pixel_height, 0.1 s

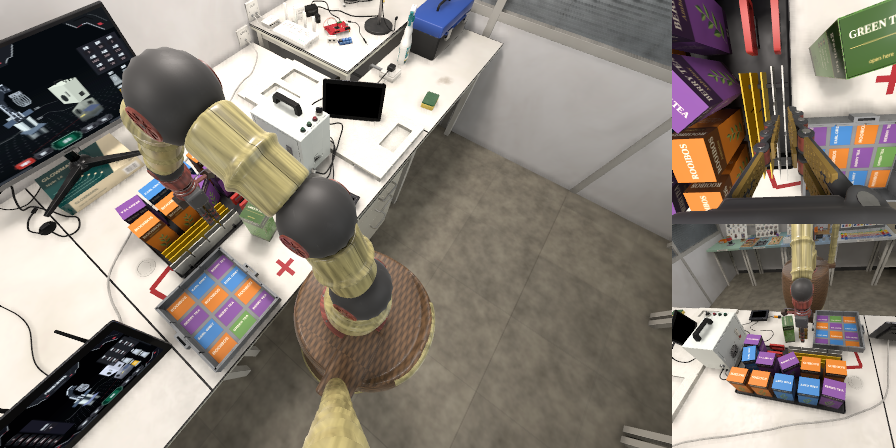R -428 818 437, 0 100 0, 79 1 -62, 13. Base. Camera 967, 0 89 45, 100 0 0

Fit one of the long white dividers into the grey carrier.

R210217141 B500500500
